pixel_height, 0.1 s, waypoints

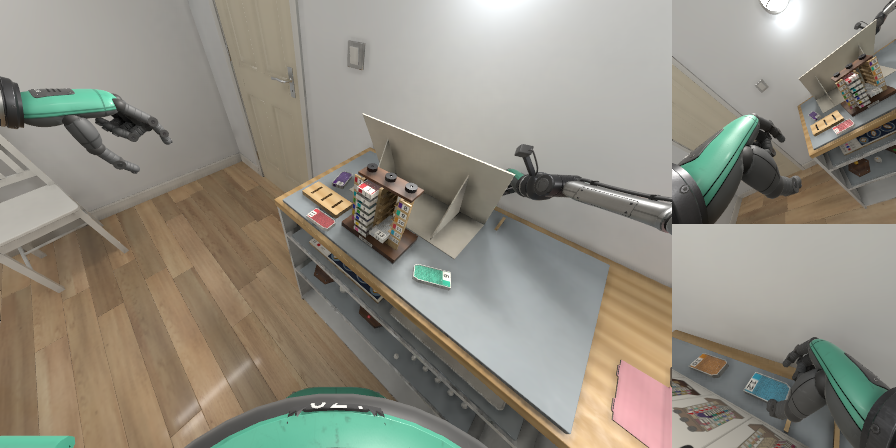R 464 449 568, -46 78 42, 65 -3 76, 37, tips 15 11 124, 15 82 125, 7 44 74, -10 41 66, -22 39 60. L -339 209 369, 22 94 27, -61 35 -72, 39, tips 15 -10 124, 15 -84 125, 6 -44 74, -10 -40 66, -21 -39 59. Base. Head 0 45. Camera 544, 0 74 68, 100 0 0

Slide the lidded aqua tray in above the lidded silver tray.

R479191075501509504499t500499500i501500500m500500500r500500500l500500499 L147151335499499500499t500500500m500500499r500500500l501500499 E499500
